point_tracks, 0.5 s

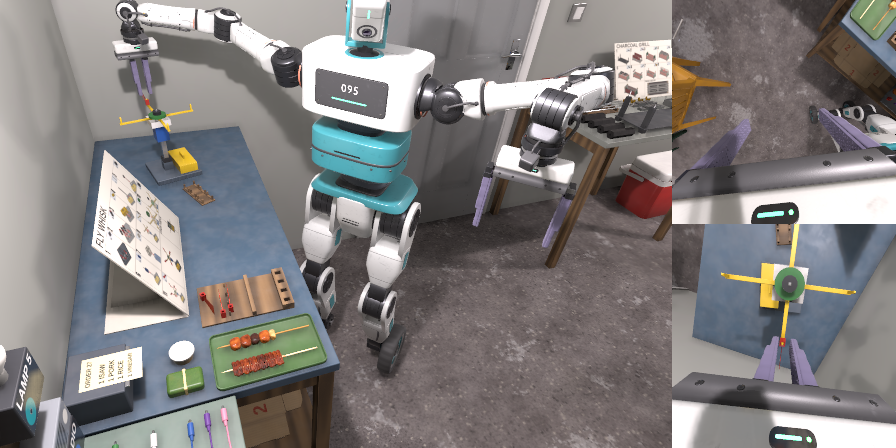R -660 -461 1545, -7 77 63, -84 29 -45, 21. L 359 10 917, -5 80 60, -89 -30 33, 128. Base. Camera 871, 5 -79 -60
0: (136.4, 54.3, 1.469)
1: (149.8, 88.6, 1.554)
2: (137.6, 90.4, 1.536)
10: (528.4, 177.9, 0.844)
11: (474.4, 217.2, 0.941)
12: (548.4, 239.5, 0.892)
base: (0.000, 0.000, 0.000)

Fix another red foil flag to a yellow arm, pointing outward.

0: (138.3, 59.7, 1.385)
1: (153.2, 96.6, 1.463)
2: (140.1, 96.8, 1.457)
10: (528.4, 178.0, 0.844)
11: (474.4, 217.3, 0.941)
12: (548.3, 239.6, 0.892)
